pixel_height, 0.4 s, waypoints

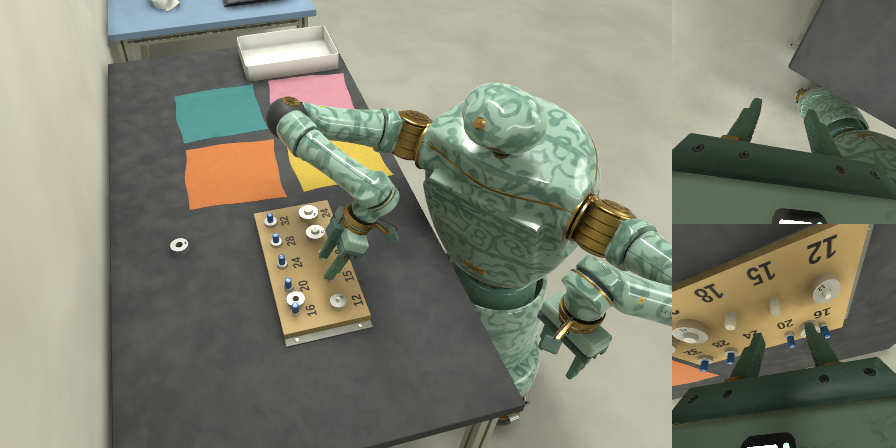R -16 990 834, -47 87 -13, 19 -4 -98, 54. L 398 926 563, 1 100 0, -50 1 86, 57. Base. Camera 1078, 0 72 69, 100 0 0

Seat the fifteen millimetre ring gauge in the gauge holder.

R321262103496529489500 L558356153 B500500500
